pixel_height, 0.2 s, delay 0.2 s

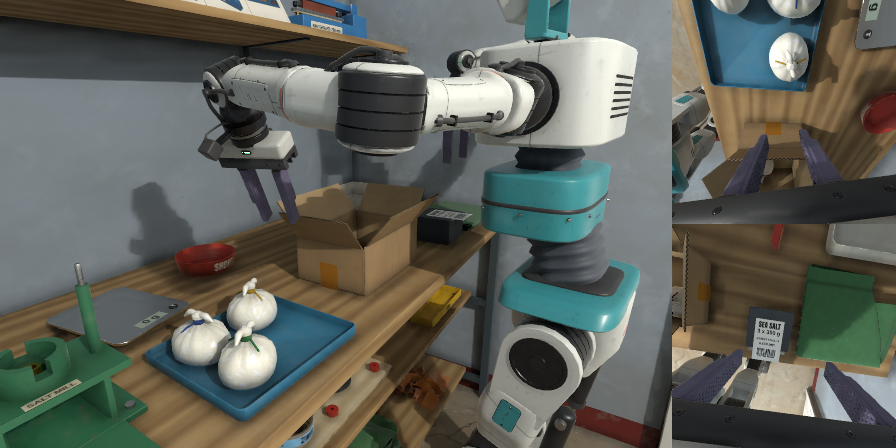R 348 157 1223, 0 100 0, 57 0 82, 128. L -112 197 754, 17 90 41, -92 0 39, 48. Base. Camera 400, -1 28 96, 100 3 0

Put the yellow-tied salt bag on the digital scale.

R455155243 L246245165500492501508 B500500500
